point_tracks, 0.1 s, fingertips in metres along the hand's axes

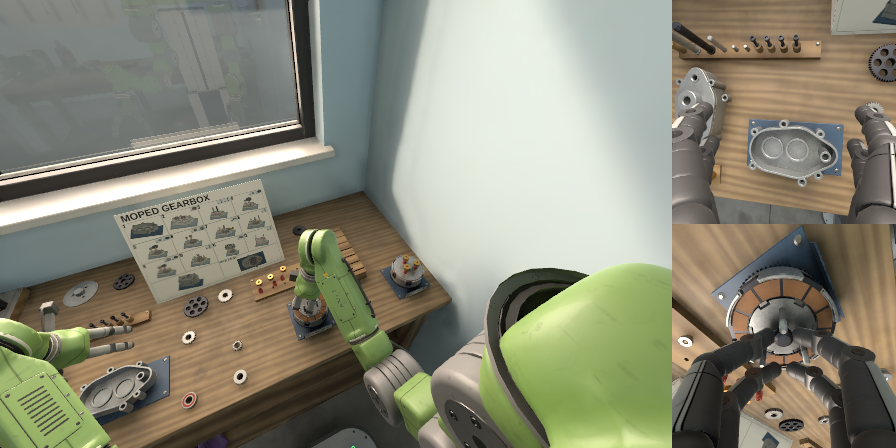R -92 225 749, -21 69 69, -11 69 -72, 13, tips 18 -14 146, 18 15 146, -18 9 145, -18 -11 145. L -554 282 574, -29 41 86, 89 -20 40, 126, tips 18 74 147, 18 -74 147, -18 -74 147, -18 74 147. Base. Camera 774, 0 -70 -72
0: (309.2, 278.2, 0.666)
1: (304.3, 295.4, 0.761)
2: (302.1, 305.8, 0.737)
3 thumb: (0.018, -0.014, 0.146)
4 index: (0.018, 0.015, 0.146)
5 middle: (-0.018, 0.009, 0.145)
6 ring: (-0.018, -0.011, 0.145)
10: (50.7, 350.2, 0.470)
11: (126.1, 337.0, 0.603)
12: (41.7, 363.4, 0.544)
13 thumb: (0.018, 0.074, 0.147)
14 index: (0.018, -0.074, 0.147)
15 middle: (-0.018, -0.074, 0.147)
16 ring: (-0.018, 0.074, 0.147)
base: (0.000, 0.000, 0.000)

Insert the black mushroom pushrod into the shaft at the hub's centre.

0: (309.2, 278.2, 0.665)
1: (303.9, 297.4, 0.756)
2: (302.6, 303.7, 0.741)
3 thumb: (0.018, -0.011, 0.145)
4 index: (0.018, 0.011, 0.145)
5 middle: (-0.018, 0.010, 0.145)
10: (50.6, 350.3, 0.470)
11: (126.0, 337.0, 0.603)
12: (41.7, 363.5, 0.544)
